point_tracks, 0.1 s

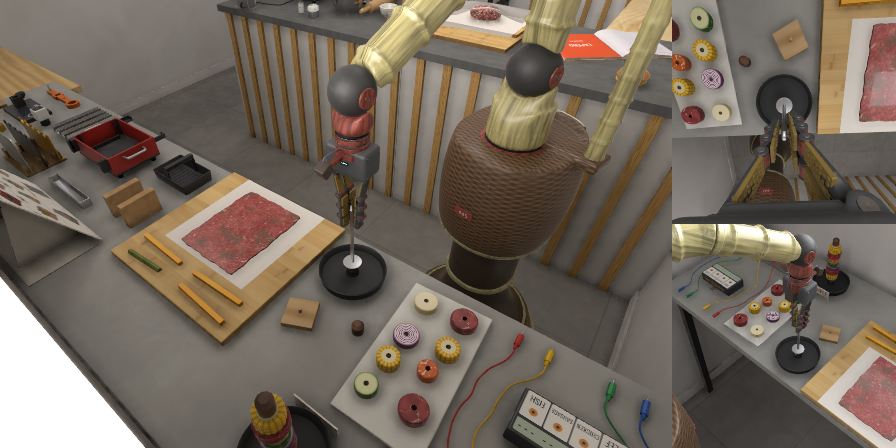R 37 -14 860, 4 73 68, -78 -40 48, 15. Base. Camera 759, -4 -73 -68
0: (352.0, 169.1, 0.779)
1: (359.2, 219.6, 0.852)
2: (345.9, 213.1, 0.868)
base: (0.000, 0.000, 0.000)

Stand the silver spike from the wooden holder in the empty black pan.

0: (352.1, 169.0, 0.779)
1: (359.8, 219.6, 0.851)
2: (345.5, 212.9, 0.868)
